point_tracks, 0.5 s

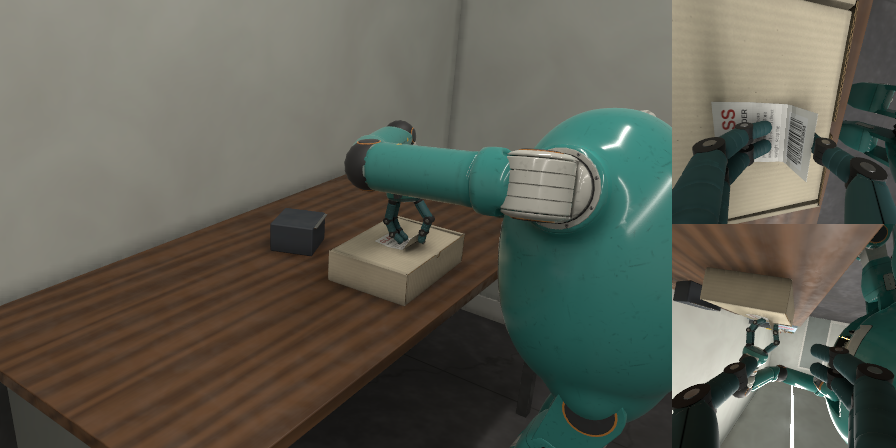R 404 -72 1692, -69 48 -55, 73 49 -48, 57, tips 0 -38 145, 12 37 146, -12 37 147. L 172 29 1562, 13 96 25, 81 4 -58, 33, tips 0 29 145, 12 -21 146, -12 -21 146. Base. Camera 704, 3 -93 -38
0: (521.8, 173.1, 1.757)
1: (483.4, 187.0, 1.710)
2: (509.4, 201.4, 1.673)
3: (0.000, -0.038, 0.145)
4: (0.012, 0.037, 0.146)
5: (-0.012, 0.037, 0.147)
10: (403.7, 185.2, 1.532)
11: (419.4, 236.2, 1.546)
12: (399.3, 235.0, 1.578)
13: (0.000, 0.029, 0.145)
14: (0.012, -0.021, 0.146)
15: (-0.012, -0.021, 0.146)
base: (0.000, 0.000, 0.000)

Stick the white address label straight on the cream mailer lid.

0: (521.8, 173.1, 1.757)
1: (483.3, 187.0, 1.710)
2: (509.4, 201.4, 1.673)
10: (400.4, 186.6, 1.537)
11: (415.3, 236.7, 1.553)
12: (402.3, 236.8, 1.574)
13: (0.000, 0.020, 0.144)
14: (0.012, -0.017, 0.145)
15: (-0.012, -0.016, 0.145)
